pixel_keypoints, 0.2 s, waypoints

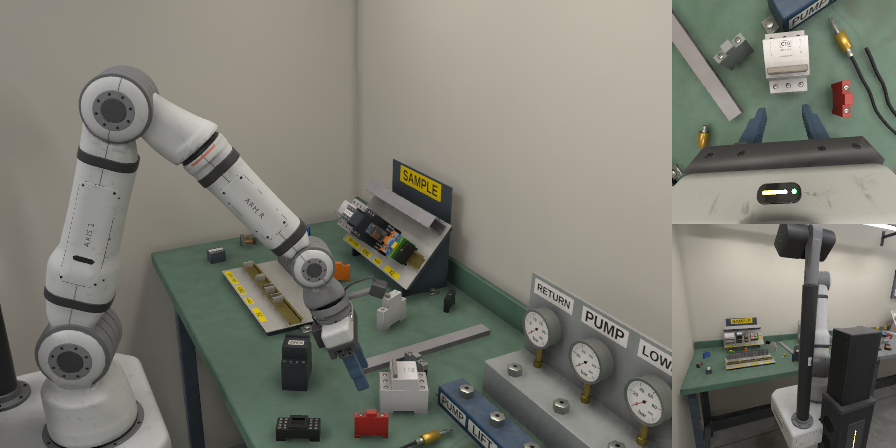R 43 254 1142, 37 86 34, -2 37 -93, 51. Base. Camera 1595, -1 -93 -37

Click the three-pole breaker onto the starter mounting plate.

R504608486529671499531720474 B500500500
